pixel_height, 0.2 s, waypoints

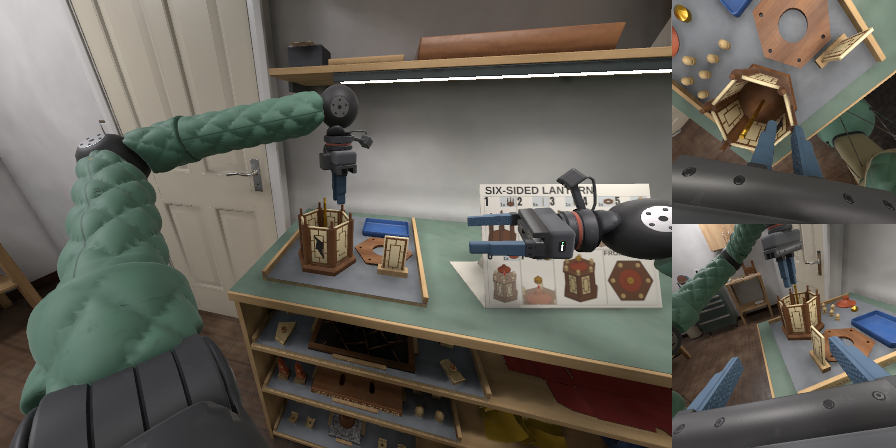R 267 202 381, -86 26 43, 45 0 89, 110. L 7 191 557, 1 100 1, 34 0 -94, 20. Base. Camera 419, 0 43 90, 100 0 0

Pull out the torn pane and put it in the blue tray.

R474232217 L329197231500519501500 B500500500
